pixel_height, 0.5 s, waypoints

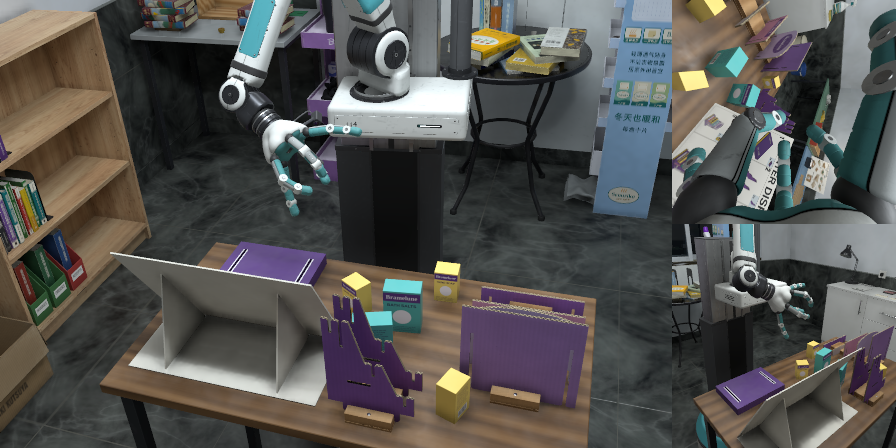R -75 692 1240, 65 49 -58, -43 -40 -81, 43, tips 0 -10 147, 110 -36 130, 23 32 146, -23 32 146, -110 -36 130. Base. Camera 1035, -3 54 84, 100 6 0

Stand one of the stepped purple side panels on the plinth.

R331194341515489565499t500500501i501500499m500501500r500501500l499500499 B500500500
